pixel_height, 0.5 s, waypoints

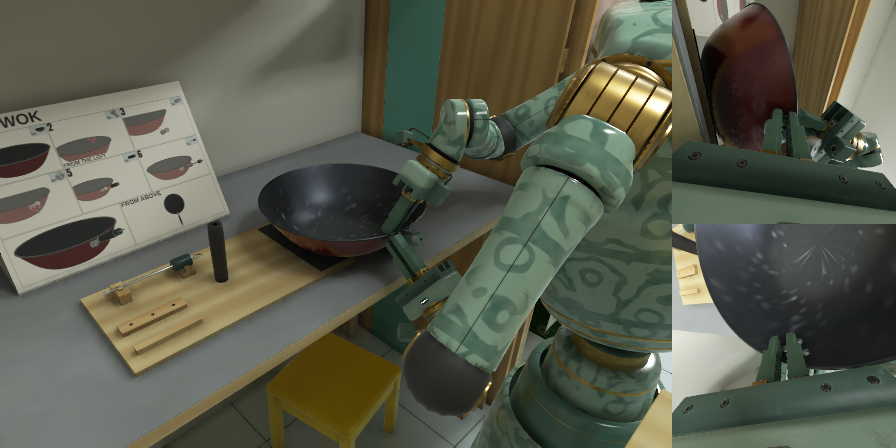R 99 439 750, -51 85 -12, 51 42 75, 9. L 106 459 727, -55 -56 63, 47 -82 -32, 7. Base. Camera 537, 0 50 87, 100 -1 0

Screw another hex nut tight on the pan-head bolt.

R390226098500499500498 L394244075535535461515 B500500500
